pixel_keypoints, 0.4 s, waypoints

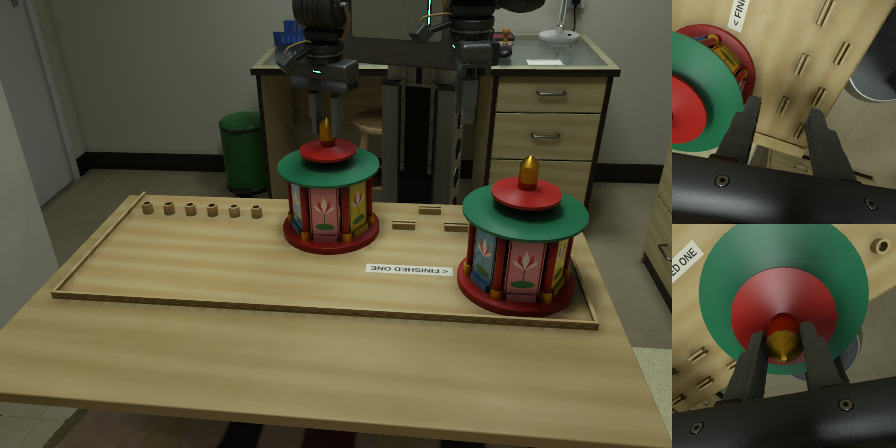R -16 -173 1077, 3 87 49, -86 -23 45, 29. L 213 -188 1002, 3 87 49, -2 -49 87, 40. Base. Camera 595, -4 -87 -49

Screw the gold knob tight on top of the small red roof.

R487255500490362492490349507 L632221500
